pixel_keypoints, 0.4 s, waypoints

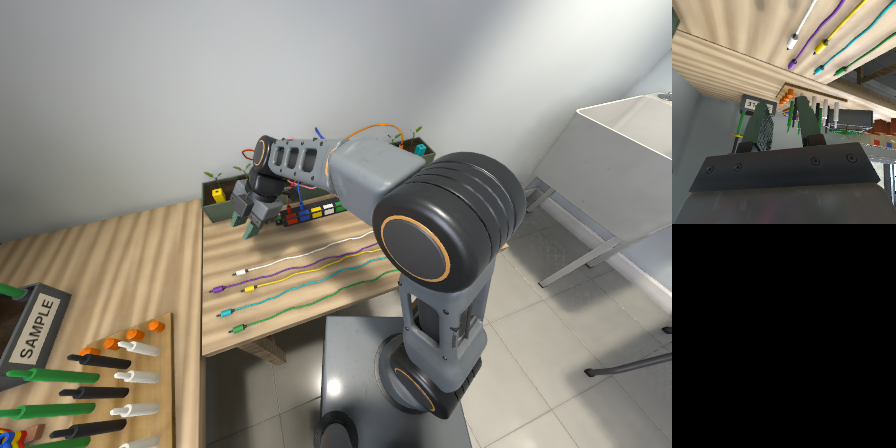R -212 6 527, -52 71 48, 73 66 -18, 32. Base. Head 1 53. Camera 603, 0 -60 -80

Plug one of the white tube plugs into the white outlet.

R435492628403527587409551561 B500500500
